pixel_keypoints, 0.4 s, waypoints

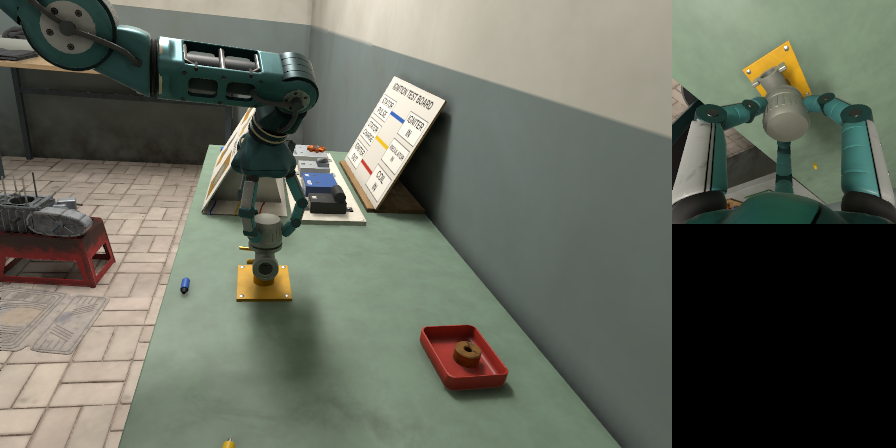R -117 7 764, -4 95 32, 66 27 -70, 47, tips 0 -30 152, 29 17 151, -26 15 152. Base. Camera 1234, 10 -91 -41

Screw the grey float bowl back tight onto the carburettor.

R436398506433498504426513502t500528487i465479480m532479481 B500500500
